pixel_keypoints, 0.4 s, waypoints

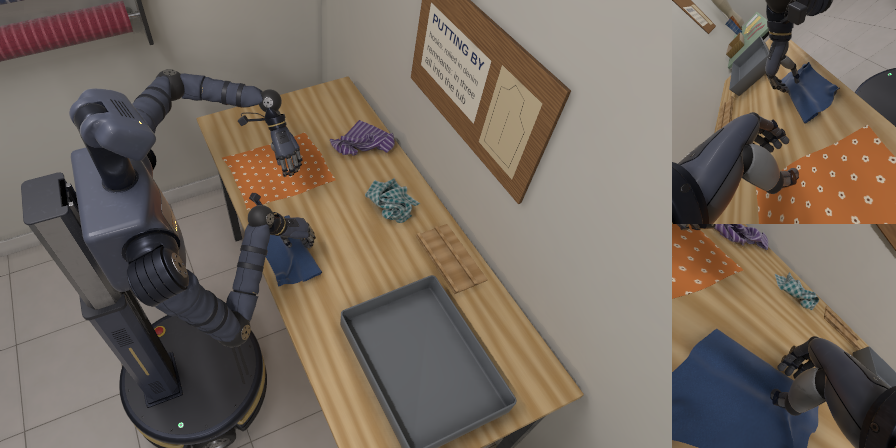R -124 55 1681, -1 61 79, 89 -36 28, 30, tips 15 24 124, 21 69 126, 4 69 126, -12 69 122, -27 72 109. L -176 -187 1772, -1 61 79, -46 -71 54, 40, tips 15 -19 124, 21 -74 125, 4 -75 125, -12 -75 122, -28 -76 109. Base. Camera 1414, 1 -61 -79

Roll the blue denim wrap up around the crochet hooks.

R458489498447532495473516502t500478500i500522500m500523500r500519500l500518499 L444377499440404504453430495t500518500i500482500m500482500r500483500l500482498 B500500500
